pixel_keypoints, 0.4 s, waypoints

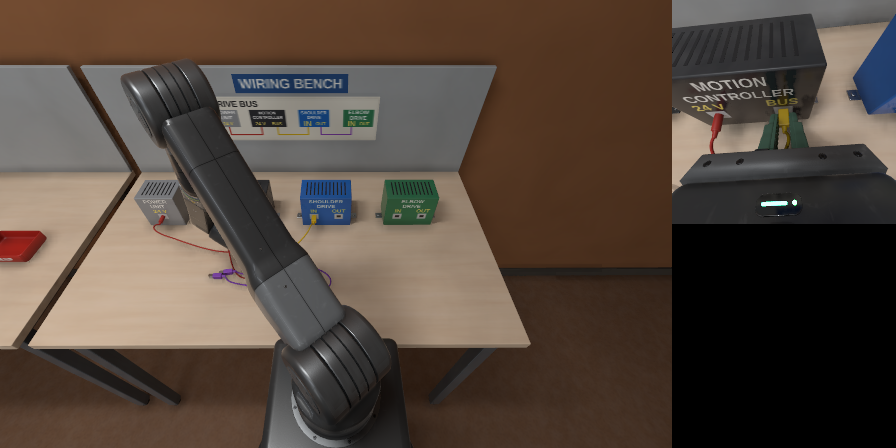R -261 -12 985, -1 -15 99, 100 -1 1, 14. Base. Head 0 48. Camera 777, 0 -67 -74

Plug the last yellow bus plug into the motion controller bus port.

R407503500410493500425493500 B500500500 E504498
